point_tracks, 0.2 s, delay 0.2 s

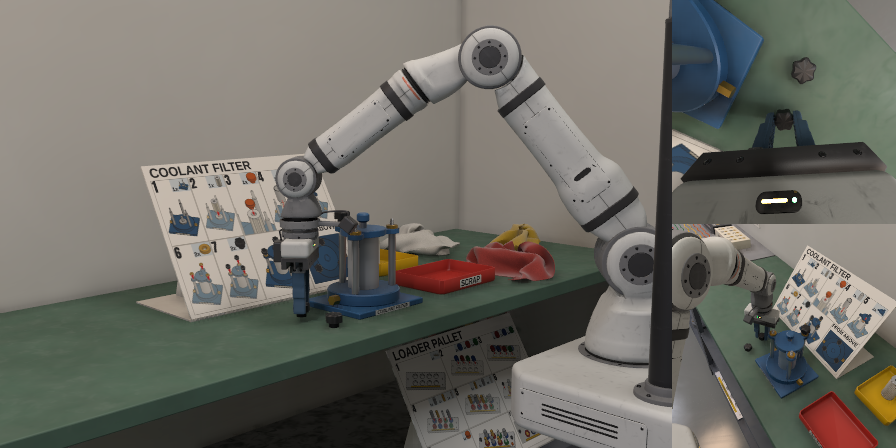R -60 141 1481, 1 99 15, -14 15 -98, 25. Camera 401, -1 -99 -16
0: (299.2, 235.9, 1.463)
1: (302.8, 300.5, 1.503)
2: (298.1, 306.8, 1.459)

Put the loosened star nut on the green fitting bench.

0: (299.5, 241.8, 1.464)
1: (302.8, 306.7, 1.500)
2: (298.6, 311.9, 1.464)
